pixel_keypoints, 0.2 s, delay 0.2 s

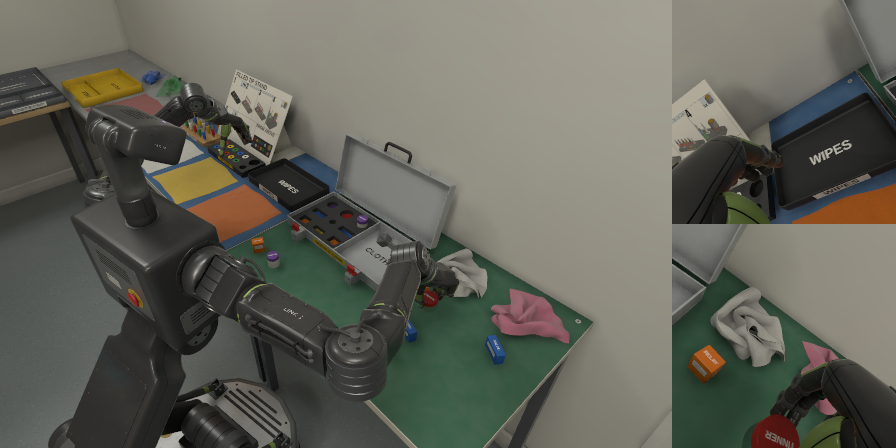R 231 178 1081, 3 79 61, 81 -37 45, 37, tips 16 16 124, 24 68 125, 7 68 125, -10 43 56, -22 42 51. L -326 -254 1450, 2 79 62, -61 50 -61, 96, tips 15 12 123, 21 -106 124, 4 -106 125, -13 -107 122, -28 -104 102. Base. Camera 937, -2 -79 -62

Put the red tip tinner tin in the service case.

R576514571567575568578562564t501514498i499494498m500493498r500500500l501500500 L393331500 B500500500
